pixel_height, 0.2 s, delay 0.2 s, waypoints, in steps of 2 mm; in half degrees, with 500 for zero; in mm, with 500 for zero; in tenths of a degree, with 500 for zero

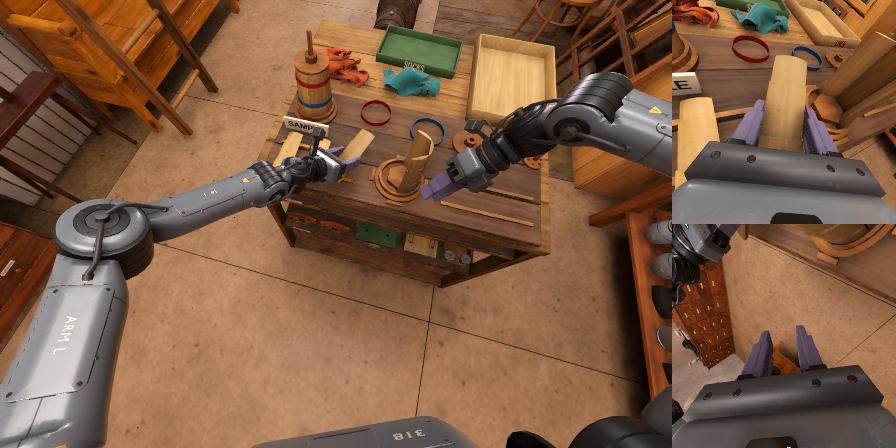R 218 521 277, -58 80 -15, 78 60 19, 34. L 35 631 455, 65 47 59, 72 -14 -68, 53. Base. Camera 1593, 0 93 36, 100 0 0

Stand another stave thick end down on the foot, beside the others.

R402150546501499500500 L348155501536546460489
